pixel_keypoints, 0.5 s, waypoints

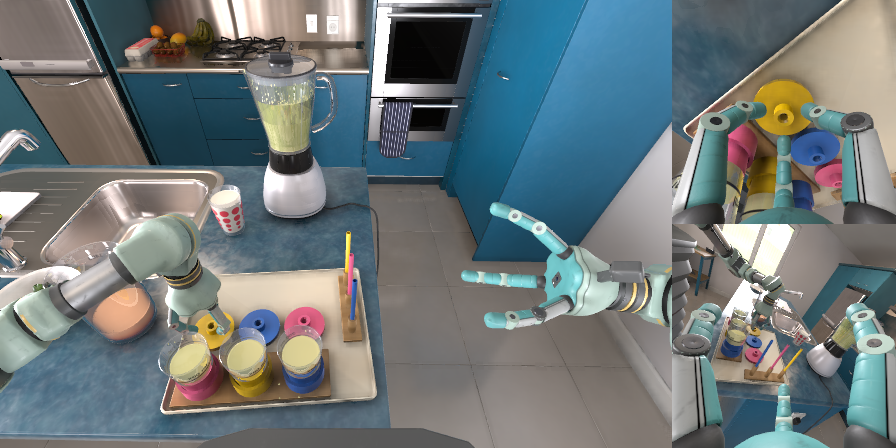R 210 61 447, -98 -14 15, 21 -67 71, 142, tips 0 -82 146, 71 41 147, -71 41 146. L -260 199 659, 0 73 68, 2 -68 73, 46, tips 0 31 147, 27 -16 147, -27 -15 147. Base. Head 0 43. Camera 643, 0 -73 -68

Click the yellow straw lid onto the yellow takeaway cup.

R743586500t500501500i500500500m500500500 L358598518380627518370674512t500501501i501500500m499500500 B500500500
